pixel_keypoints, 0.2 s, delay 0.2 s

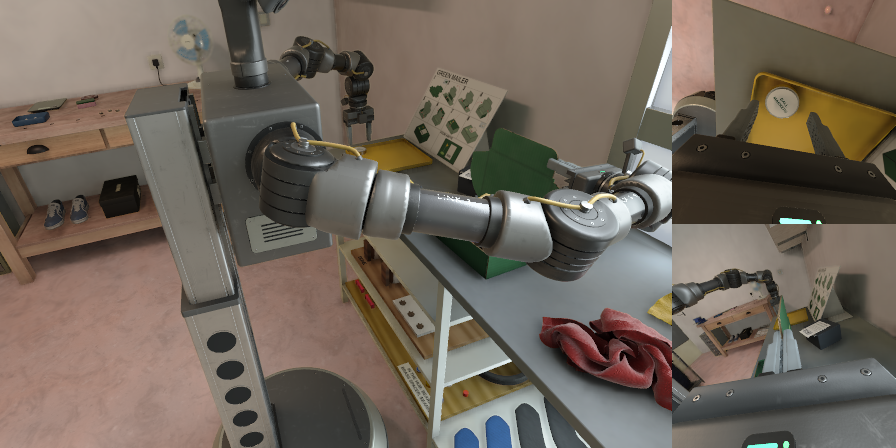R 477 -130 915, -38 -47 80, 92 -16 34, 1. L 92 -330 1645, 7 84 53, 93 -25 28, 68. Base. Camera 654, -7 -85 -53

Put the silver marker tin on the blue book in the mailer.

R765443501714411502719411500 L522341512533382510513388512 B500500500
